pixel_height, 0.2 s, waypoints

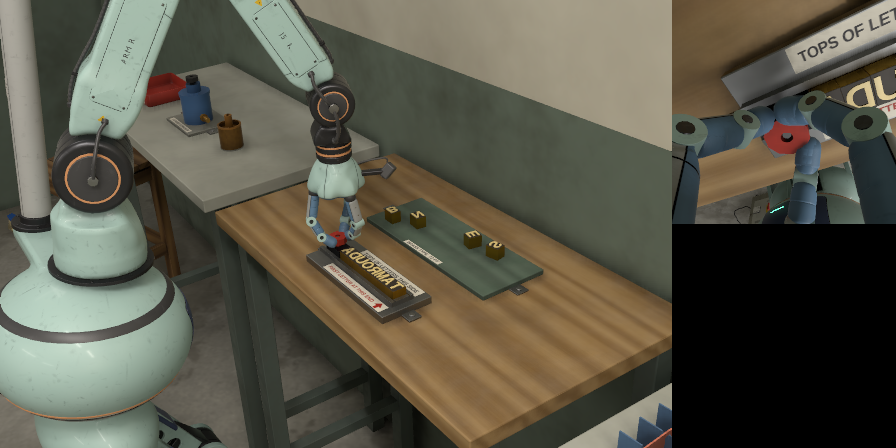R -47 706 1251, -1 100 1, -41 0 -91, 20, tips 0 -15 143, 14 -7 141, -4 23 142. Base. Camera 756, -4 48 88, 100 8 0

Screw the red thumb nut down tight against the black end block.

R336234051500501500506t502527482i462513478m516452468
